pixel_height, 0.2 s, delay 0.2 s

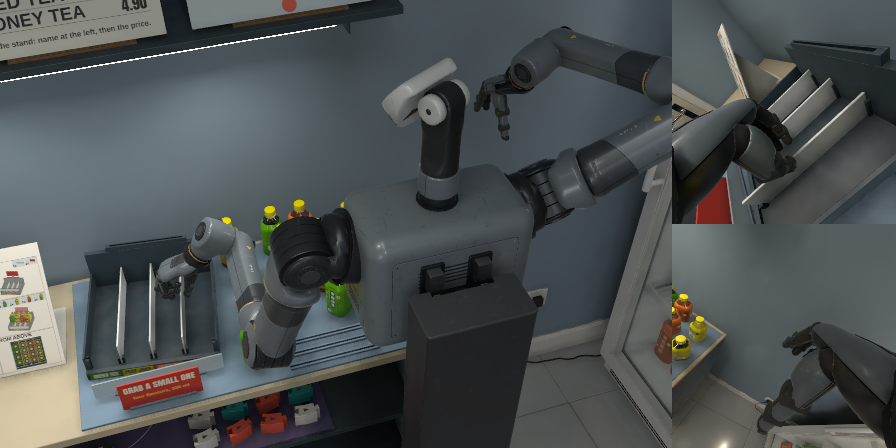R 316 979 1448, 0 100 0, -28 0 96, 96, tips 17 -13 122, 29 106 123, 6 107 125, -18 107 121. L -417 1364 1317, -3 100 -1, 100 3 1, 17, tips 16 -30 123, 25 -64 125, 6 -64 124, -13 -40 64. Camera 1476, -2 66 75, 100 3 0

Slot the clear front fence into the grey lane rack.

R492119497500500500500t500500500 L176312114499559495501t500500500i500499500m500500500r500500503
